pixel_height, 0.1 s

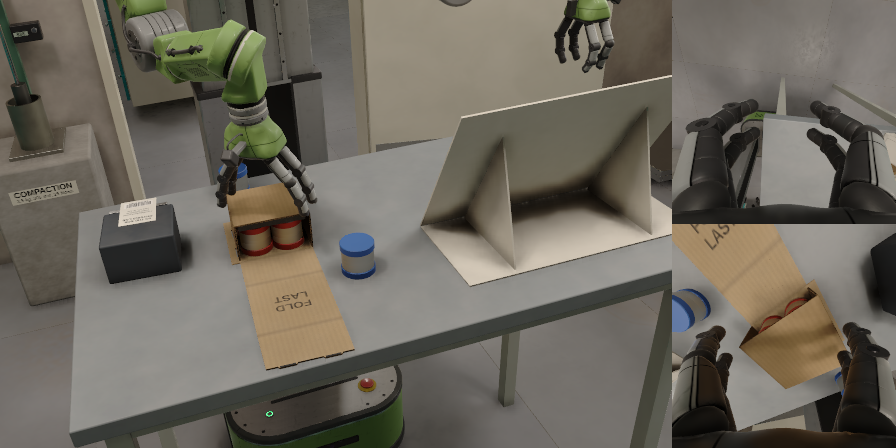R -157 534 979, 3 100 7, -94 1 33, 126, tips 18 -74 147, 18 74 147, -18 74 146, -18 -74 147. L 499 495 1442, 0 100 0, 38 0 -92, 57, tips 19 36 146, 18 -36 146, -18 -37 146, -18 37 146. Base. Camera 635, -4 52 86, 100 8 0

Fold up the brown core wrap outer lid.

R266201101502518503500t500500500i500500500m500500500r500500500 L580059140500500500499t500500500i500500500m500499500r500501500 B500500500
